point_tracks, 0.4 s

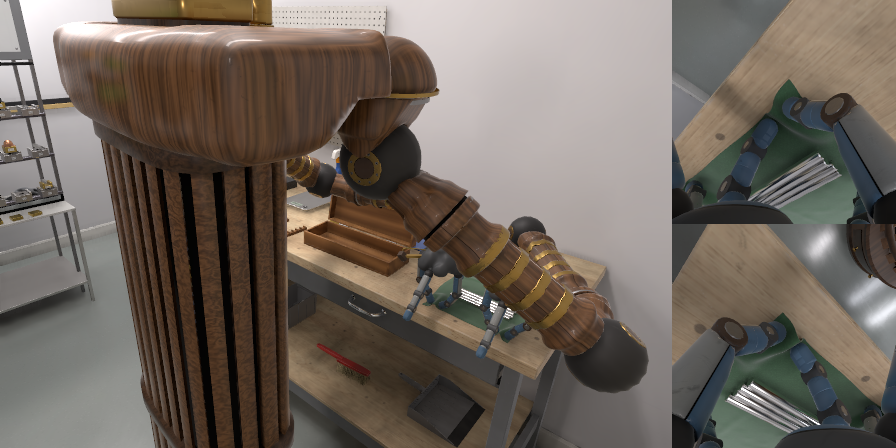R 439 280 1158, -3 91 40, -74 -29 61, 14, tips 0 -11 178, 143 0 161, 0 23 178, -146 0 158. L 286 219 1284, -3 91 41, -74 -29 61, 15, tips 0 12 178, 146 0 158, 0 -23 178, -146 0 157. Base. Camera 724, 3 -92 -40
0: (512.3, 291.4, 1.109)
1: (509.9, 333.6, 1.147)
2: (497.2, 327.8, 1.168)
3: (0.000, -0.011, 0.178)
4: (0.143, 0.000, 0.161)
5: (0.000, 0.023, 0.178)
6: (-0.146, 0.000, 0.158)
10: (439.2, 262.5, 1.235)
11: (428.8, 296.6, 1.294)
12: (439.4, 301.4, 1.273)
13: (0.000, 0.012, 0.178)
14: (0.146, 0.000, 0.158)
15: (0.000, -0.023, 0.178)
16: (-0.146, 0.000, 0.157)
base: (0.000, 0.000, 0.000)

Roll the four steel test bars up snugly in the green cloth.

0: (512.0, 292.7, 1.111)
1: (508.6, 334.4, 1.150)
2: (497.8, 329.5, 1.167)
3: (0.000, -0.004, 0.179)
4: (0.147, 0.000, 0.157)
5: (0.000, 0.024, 0.179)
10: (439.0, 263.5, 1.236)
11: (429.4, 297.9, 1.294)
12: (438.2, 301.9, 1.276)
13: (0.000, 0.004, 0.179)
16: (-0.146, 0.000, 0.158)
